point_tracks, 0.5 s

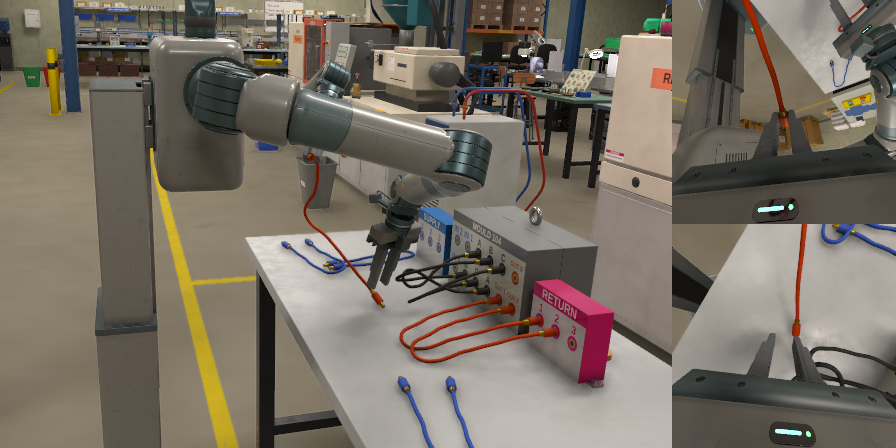R 106 141 1701, -24 83 50, 78 -15 61, 32. L -55 -162 1616, -19 82 -54, 97 9 -21, 17. Base. Camera 1544, 3 -96 -28
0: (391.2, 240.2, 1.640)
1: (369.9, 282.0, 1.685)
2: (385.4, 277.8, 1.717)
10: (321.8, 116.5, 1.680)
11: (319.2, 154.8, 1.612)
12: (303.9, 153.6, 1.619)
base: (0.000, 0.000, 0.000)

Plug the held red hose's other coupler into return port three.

0: (389.9, 254.5, 1.699)
1: (369.4, 295.9, 1.736)
2: (382.2, 290.6, 1.773)
10: (321.9, 116.4, 1.681)
11: (315.7, 154.4, 1.615)
12: (307.5, 153.8, 1.619)
